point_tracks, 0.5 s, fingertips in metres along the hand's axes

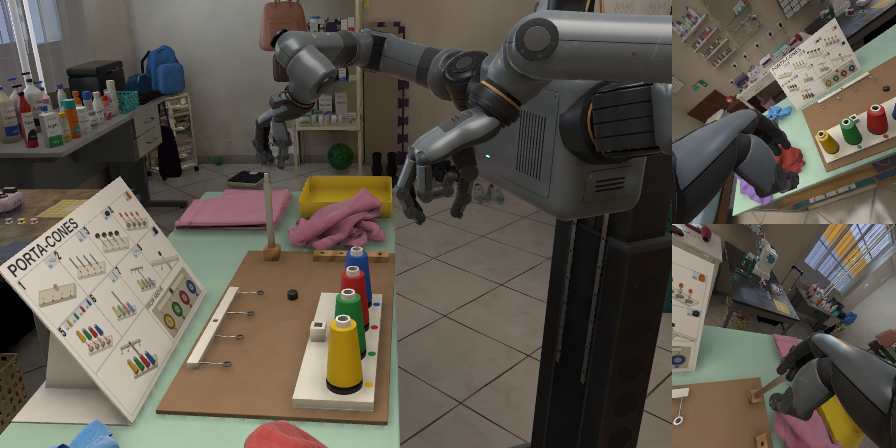R -131 -135 1284, -2 91 42, -69 -31 65, 29, tips 17 24 123, 26 70 125, 6 70 125, -13 41 67. L 132 -21 799, 3 93 38, 100 -6 7, 34, tips 17 -21 124, 26 -72 124, 6 -73 125, -13 -40 66. Camera 623, -3 -93 -37
0: (271.3, 101.9, 1.234)
1: (280.1, 161.5, 1.268)
2: (265.4, 155.8, 1.300)
3 thumb: (0.017, 0.024, 0.123)
4 index: (0.026, 0.070, 0.125)
5 middle: (0.006, 0.070, 0.125)
6 ring: (-0.013, 0.041, 0.067)
10: (439.7, 115.8, 0.754)
11: (456.9, 206.0, 0.801)
12: (415.9, 208.3, 0.797)
13 thumb: (0.017, -0.021, 0.124)
14 index: (0.026, -0.072, 0.124)
15 middle: (0.006, -0.073, 0.125)
16 ring: (-0.013, -0.040, 0.066)

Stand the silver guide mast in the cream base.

0: (261.0, 115.6, 1.315)
1: (267.1, 171.6, 1.349)
2: (260.0, 164.1, 1.389)
5 middle: (0.006, 0.071, 0.125)
6 ring: (-0.013, 0.041, 0.066)
10: (439.6, 115.8, 0.754)
11: (456.8, 206.0, 0.801)
12: (415.8, 208.3, 0.797)
16 ring: (-0.013, -0.041, 0.066)
